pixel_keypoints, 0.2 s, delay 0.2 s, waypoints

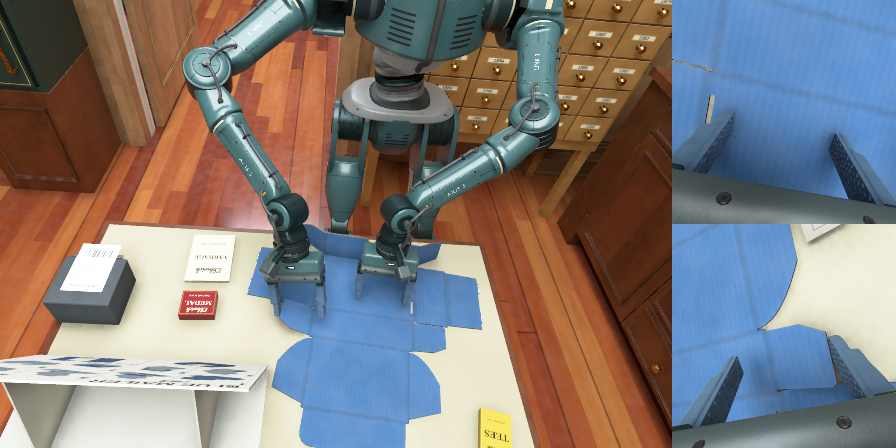R -73 173 883, 8 93 35, -98 1 19, 81. L 98 156 943, -11 84 53, -99 -14 2, 90. Base. Camera 809, 8 -67 -74

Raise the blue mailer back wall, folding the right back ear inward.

R453538483491617472449622483 L552546514517606514569617514 B500500500
